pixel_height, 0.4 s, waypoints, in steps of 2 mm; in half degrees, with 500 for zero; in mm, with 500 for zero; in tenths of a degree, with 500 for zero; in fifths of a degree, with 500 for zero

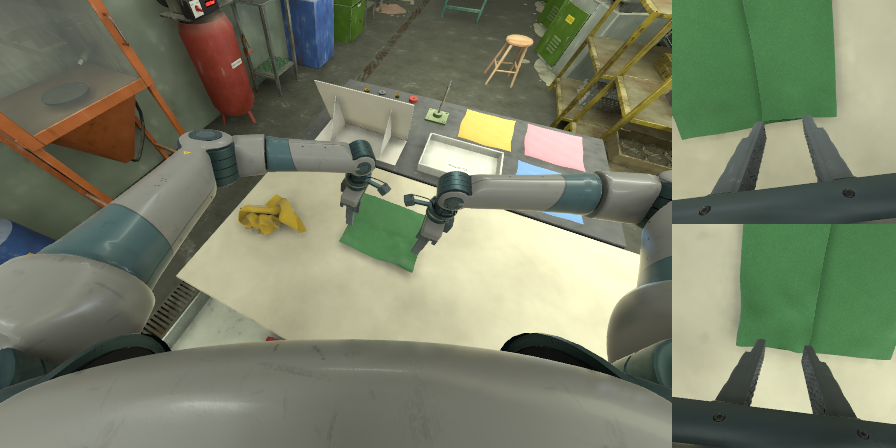R 266 653 331, -1 100 -1, 44 1 90, 46. L 58 655 440, -1 100 -1, -43 -1 -90, 46. Base. Head 0 58. Camera 1557, 0 85 53, 100 0 0

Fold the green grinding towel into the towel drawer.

R409262446515500492503 L343234447515500492503 B500500500
